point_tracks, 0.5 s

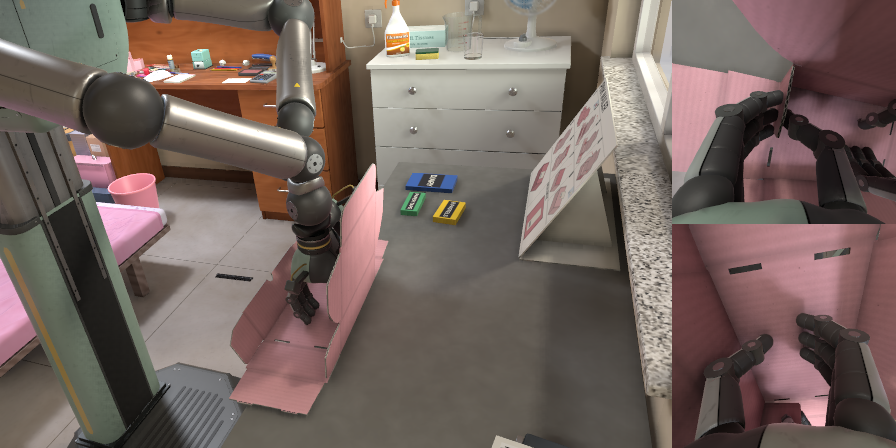R -25 166 1048, 9 86 50, -92 -12 37, 29, tips 0 -22 144, 23 22 146, 0 25 146, -23 26 146. L 29 73 1144, 50 84 22, -22 37 -90, 0, tips 0 2 142, 23 -9 146, 0 -13 146, -23 -18 145. Base. Camera 1439, -10 -86 -49
0: (315.2, 257.9, 0.988)
1: (333.7, 313.0, 1.039)
2: (310.0, 308.3, 1.057)
3: (0.000, -0.022, 0.144)
4: (0.023, 0.022, 0.146)
5: (0.000, 0.025, 0.146)
6: (-0.023, 0.026, 0.146)
10: (319.3, 209.6, 1.118)
11: (348.0, 260.6, 1.135)
12: (349.9, 256.5, 1.153)
13: (0.000, 0.002, 0.142)
14: (0.023, -0.009, 0.146)
15: (0.000, -0.013, 0.146)
16: (-0.023, -0.018, 0.145)
base: (0.000, 0.000, 0.000)

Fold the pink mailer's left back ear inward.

0: (315.5, 261.6, 0.991)
1: (335.1, 316.8, 1.040)
2: (310.3, 312.0, 1.059)
3: (0.000, -0.026, 0.145)
4: (0.023, 0.023, 0.147)
5: (0.000, 0.024, 0.147)
6: (-0.023, 0.024, 0.147)
10: (320.5, 216.6, 1.098)
11: (348.2, 268.1, 1.123)
12: (347.1, 264.7, 1.142)
13: (0.000, -0.006, 0.138)
14: (0.023, -0.002, 0.144)
15: (0.000, -0.007, 0.144)
16: (-0.023, -0.017, 0.144)
